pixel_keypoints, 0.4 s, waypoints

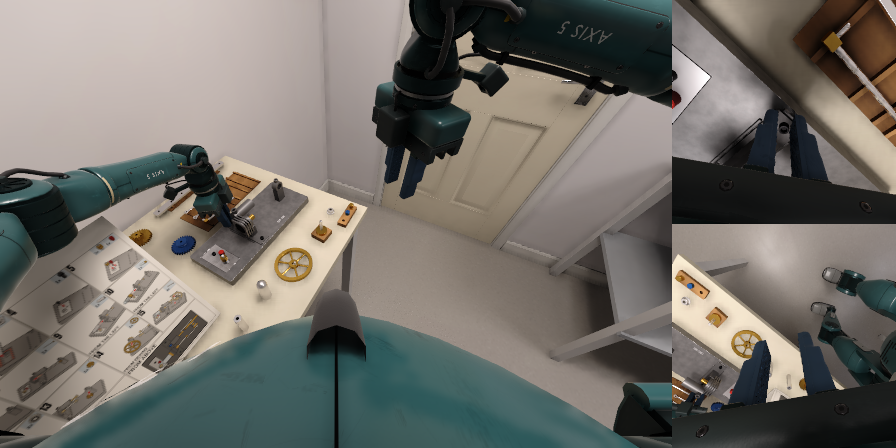R 94 -62 376, -1 65 76, 47 67 -57, 28. L -309 -11 728, 8 64 76, -5 -76 64, 14. Base. Head 0 50. Camera 592, 0 -64 -77

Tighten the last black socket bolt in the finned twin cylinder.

R583311500553422500573450500 L373444505393488495390495508 B500500500
